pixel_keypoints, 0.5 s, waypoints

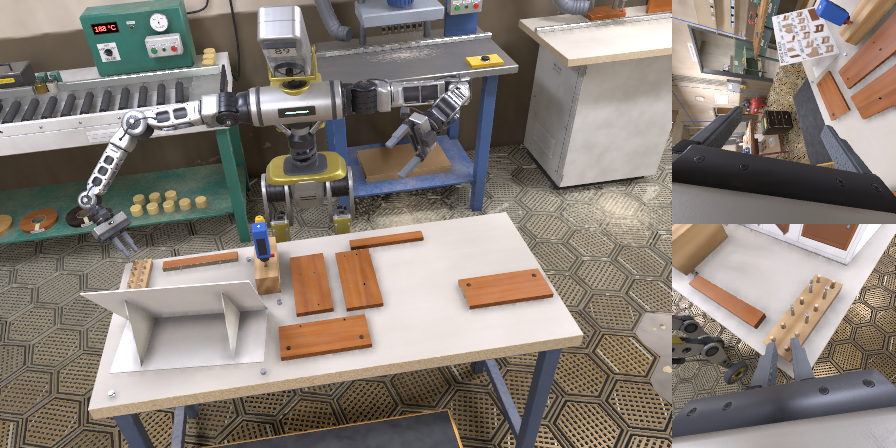R -670 88 1790, 61 79 7, -61 52 -60, 20. L 164 -173 1462, -67 71 -24, 35 58 74, 110. Base. Camera 1194, -7 -79 -62

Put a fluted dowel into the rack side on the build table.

R277507506305546506295556506 L588357500 B500500500
